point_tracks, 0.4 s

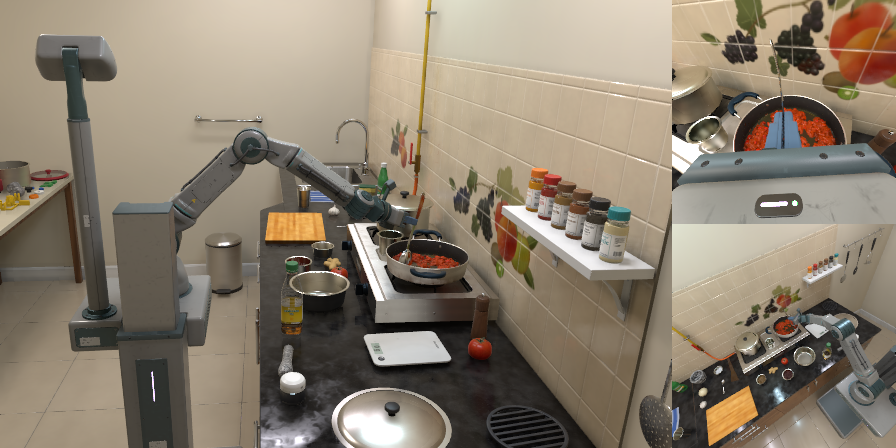R 241 -9 1823, 77 22 59, 53 28 -80, 1. Base. Camera 861, 3 -95 -31
0: (383.9, 211.5, 1.752)
1: (409.3, 219.2, 1.832)
2: (413.6, 221.1, 1.815)
base: (0.000, 0.000, 0.000)

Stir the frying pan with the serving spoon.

0: (415.1, 214.5, 1.733)
1: (439.5, 222.3, 1.813)
2: (443.9, 224.2, 1.797)
